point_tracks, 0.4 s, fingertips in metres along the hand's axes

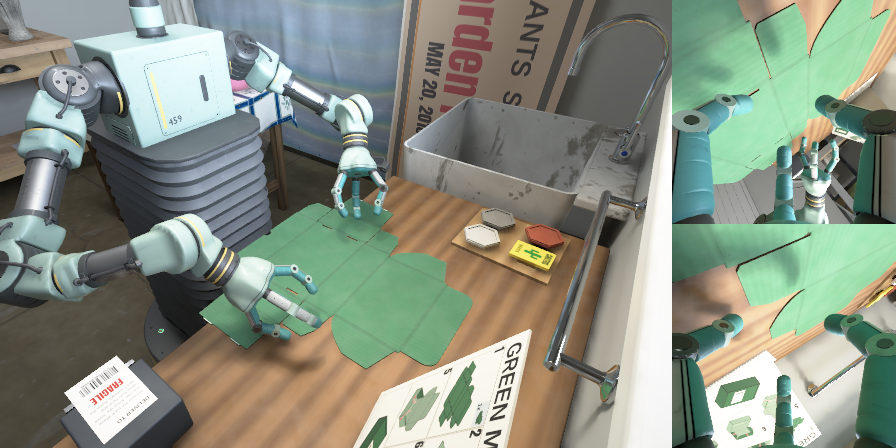R -59 158 671, 76 54 36, 64 -72 -26, 89, tips 0 -53 147, 45 26 147, -45 26 147. L 55 -29 896, 6 99 -8, 89 -9 -45, 70, tips 0 43 146, 37 -21 146, -37 -21 147. Base. Camera 1362, 0 -80 -60
0: (244.3, 279.4, 0.627)
1: (282.9, 332.8, 0.685)
2: (321.2, 292.0, 0.657)
3 thumb: (0.000, -0.053, 0.147)
4 index: (0.045, 0.026, 0.147)
5 middle: (-0.045, 0.026, 0.147)
10: (355.5, 160.7, 0.906)
11: (376.4, 208.7, 0.876)
12: (341.4, 212.6, 0.916)
13 thumb: (0.000, 0.043, 0.146)
14 index: (0.037, -0.021, 0.146)
15 middle: (-0.037, -0.021, 0.147)
base: (0.000, 0.000, 0.000)

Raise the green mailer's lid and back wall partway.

0: (247.3, 296.8, 0.607)
1: (295.3, 342.9, 0.669)
2: (329.2, 302.9, 0.623)
4 index: (0.046, 0.027, 0.147)
10: (318.9, 163.0, 0.920)
11: (321.6, 212.4, 0.889)
12: (297.4, 209.7, 0.917)
13 thumb: (0.000, 0.030, 0.144)
14 index: (0.022, -0.012, 0.143)
15 middle: (-0.022, -0.013, 0.143)
